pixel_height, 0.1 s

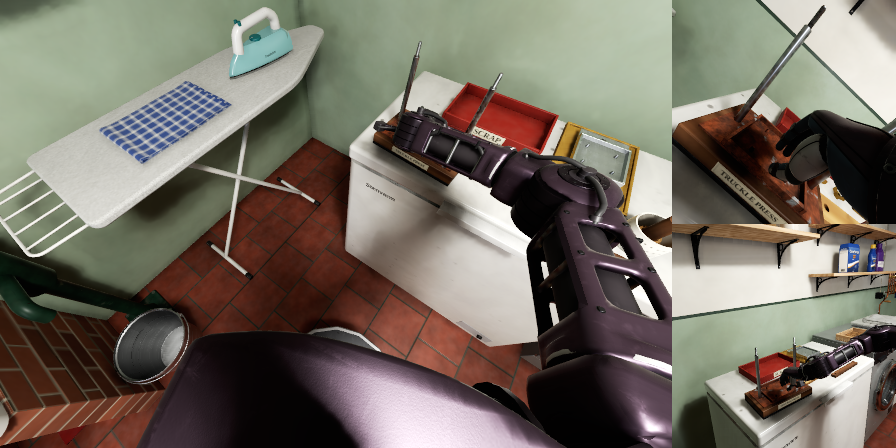R 217 460 530, 16 93 32, 53 -36 77, 17, tips 12 25 105, 17 54 105, 3 54 105, -10 54 102, -23 56 92. Base. Head 15 60. Camera 552, 0 87 49, 100 0 0

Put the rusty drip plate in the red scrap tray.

R416137082495501504501t500500500i500500500m500500501r500500500l500500500
